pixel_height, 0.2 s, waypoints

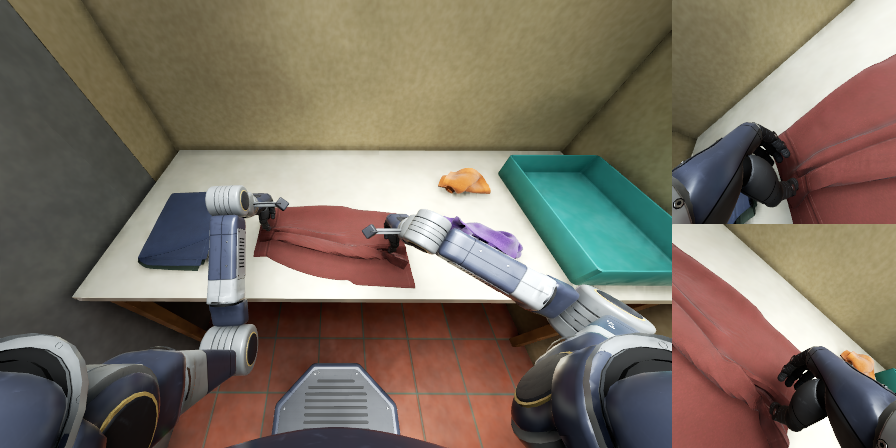R 156 553 367, 0 100 0, 0 0 100, 31, tips 15 23 124, 21 70 126, 4 69 126, -12 71 121, -27 72 109. L -208 552 445, 1 100 0, -1 0 -100, 31, tips 15 -24 125, 21 -70 126, 4 -70 126, -12 -71 122, -28 -72 110. Base. Head 0 52. Camera 620, 0 79 62, 100 0 0

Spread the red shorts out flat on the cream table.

R389242068499500500516t500491500i500509500m500510500r500509500l500508500 L270220069500502500501t500500500i500499500m500500500r500500500l500501500 B500500500
